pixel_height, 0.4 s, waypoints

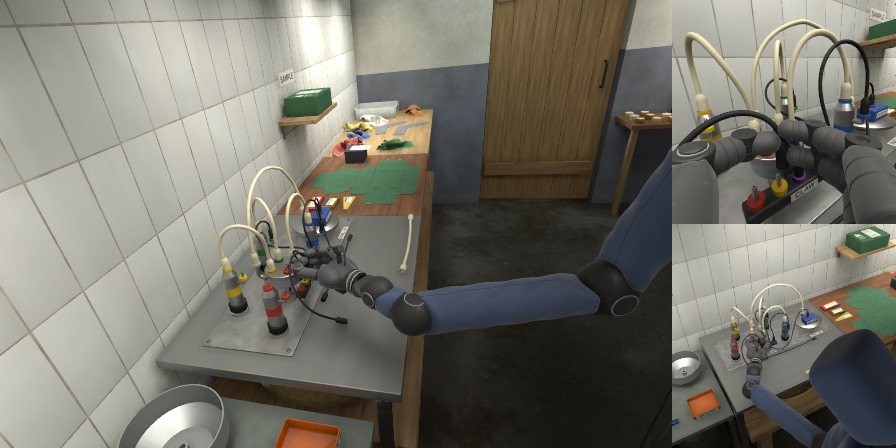R -150 550 858, -69 4 72, 72 13 68, 1, tips 0 -15 158, 15 3 159, -15 13 160. Base. Camera 701, -5 47 88, 99 12 0

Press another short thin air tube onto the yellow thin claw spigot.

R300260139501501503499t500516491i500489494m500486493 B500500500
